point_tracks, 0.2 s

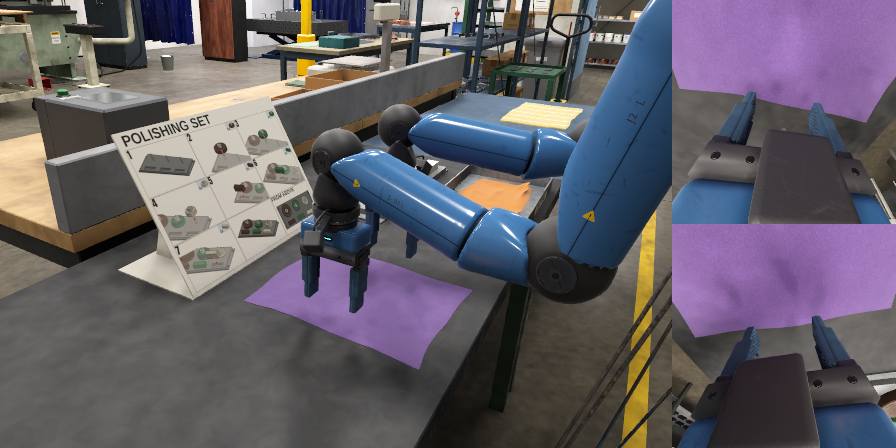R 104 38 974, -2 91 41, -86 -23 46, 70. L -4 110 808, -3 91 41, 86 23 -45, 70. Base. Camera 487, 2 -91 -41
0: (394.8, 183.1, 0.924)
1: (412.8, 249.4, 0.953)
2: (369.0, 237.6, 0.994)
10: (334.7, 223.3, 0.759)
11: (358.2, 302.1, 0.788)
12: (308.2, 285.2, 0.828)
base: (0.000, 0.000, 0.000)

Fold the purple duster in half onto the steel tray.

0: (393.2, 198.2, 0.932)
1: (411.0, 263.5, 0.961)
2: (367.6, 251.1, 1.002)
10: (334.3, 240.7, 0.770)
11: (357.2, 317.9, 0.799)
12: (308.2, 300.1, 0.840)
